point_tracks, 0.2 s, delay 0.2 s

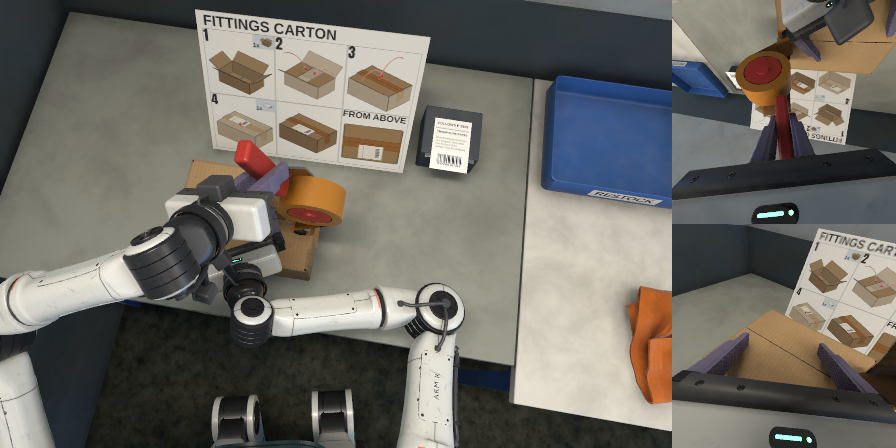R -200 -24 917, -28 -66 69, 95 -31 9, 128. L -95 -77 721, 33 -46 83, -94 -6 34, 22. Base. Camera 995, 0 -27 -96
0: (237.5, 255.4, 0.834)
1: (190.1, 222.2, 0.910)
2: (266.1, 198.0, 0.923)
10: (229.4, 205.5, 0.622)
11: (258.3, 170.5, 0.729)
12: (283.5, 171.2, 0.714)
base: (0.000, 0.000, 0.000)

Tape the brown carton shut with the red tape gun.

0: (240.7, 268.8, 0.818)
1: (203.5, 230.9, 0.898)
2: (259.9, 213.2, 0.907)
10: (231.2, 205.4, 0.626)
11: (265.3, 171.1, 0.730)
12: (277.3, 171.5, 0.723)
